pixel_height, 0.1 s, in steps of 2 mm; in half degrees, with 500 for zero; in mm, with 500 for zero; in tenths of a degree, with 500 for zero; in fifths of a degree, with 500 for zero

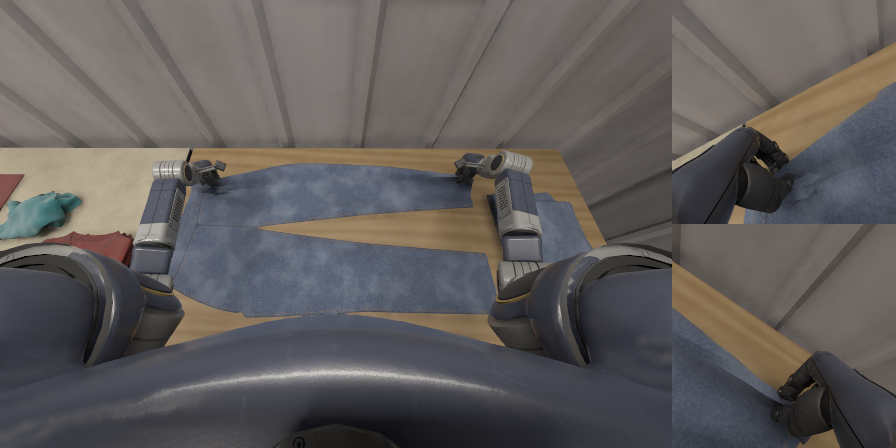R 439 666 479, 0 100 0, 12 0 99, 1, tips 15 34 125, 20 50 126, 5 50 126, -13 47 122, -27 49 109. L -427 673 457, 0 100 -1, 29 -1 -96, 0, tips 17 -46 120, 21 -61 126, 5 -58 125, -13 -53 122, -28 -55 110. Base. Head 0 66. Camera 1536, 0 91 41, 100 0 0

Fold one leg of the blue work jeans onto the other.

R461176444500500500499t504536483i499480491m500490495r500500499l500501500 L213183439500503500500t501481490i499520492m500508496r500501500l500500500 B500500500
